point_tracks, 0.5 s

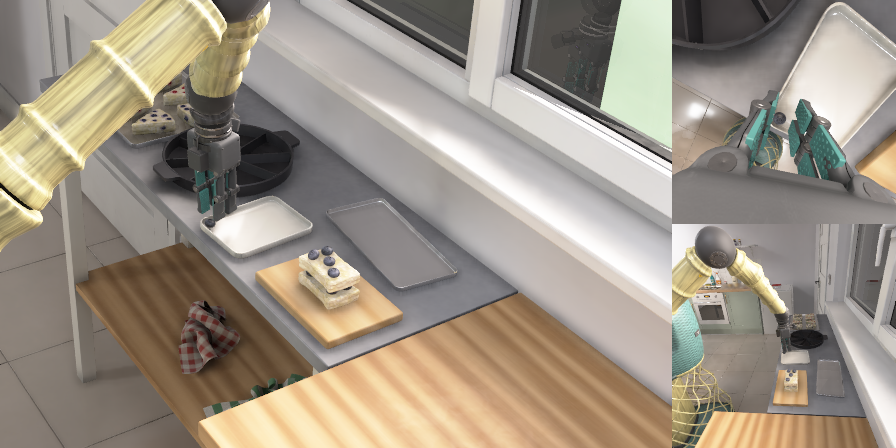R -213 -38 2005, -2 81 58, 77 38 -51, 25. Base. Camera 1105, 5 -84 -54
0: (212.9, 144.8, 1.935)
1: (207.0, 197.3, 2.017)
2: (225.1, 206.7, 1.994)
base: (0.000, 0.000, 0.000)

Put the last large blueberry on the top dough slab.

0: (213.9, 151.2, 1.941)
1: (208.0, 203.2, 2.023)
2: (226.1, 212.6, 2.000)
